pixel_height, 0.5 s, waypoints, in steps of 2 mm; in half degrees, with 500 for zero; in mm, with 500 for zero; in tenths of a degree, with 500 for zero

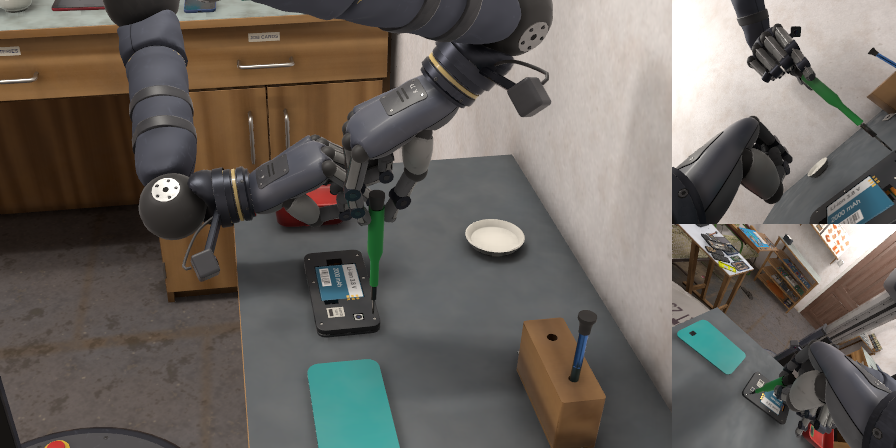R 40 466 718, -7 100 6, -97 -5 -23, 1, tips 14 38 124, 15 62 125, 7 45 62, -10 43 56, -21 40 52. L 38 528 832, 85 49 20, -51 86 5, 0, tips 21 -44 81, 17 -48 124, 6 -44 74, -10 -40 66, -23 -38 60. Base. Camera 1489, 0 56 83, 100 1 0

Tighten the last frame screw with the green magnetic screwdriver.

R380213511499498500499t503517493i503480493m500500501r499499500l501500500 L372202481500500500500t500500500i500500501m500500501r500500500l500500500 B501500500
